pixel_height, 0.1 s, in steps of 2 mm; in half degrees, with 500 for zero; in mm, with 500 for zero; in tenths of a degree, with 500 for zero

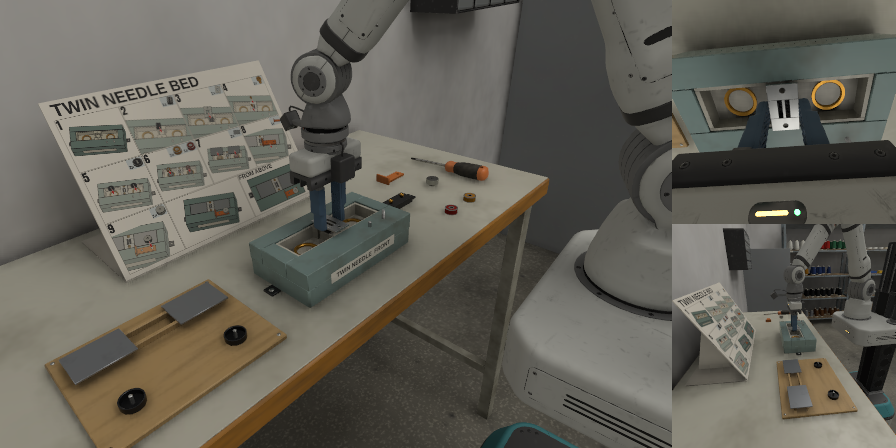R -24 354 652, 0 100 0, 69 0 72, 31. Base. Camera 1229, -2 49 87, 100 4 0

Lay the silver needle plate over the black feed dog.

R328218436500500500469
